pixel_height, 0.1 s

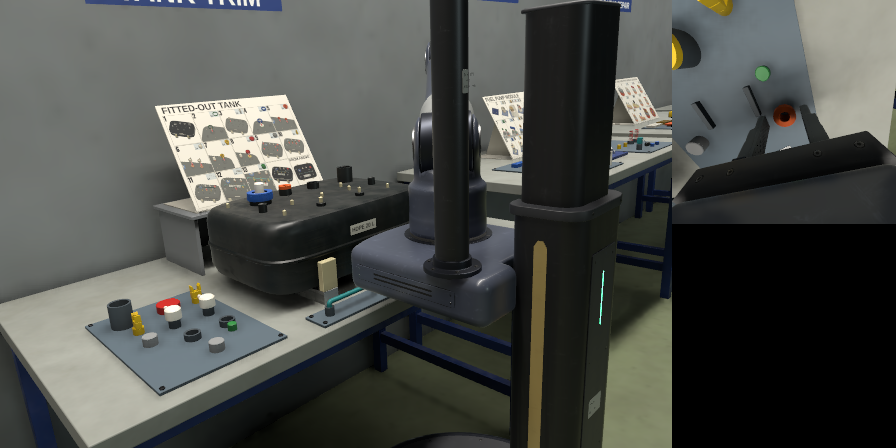R 315 416 1536, 0 100 0, 74 0 67, 47. Base. Camera 447, -2 26 96, 100 7 0

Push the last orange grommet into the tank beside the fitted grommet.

R448217026 B500500500
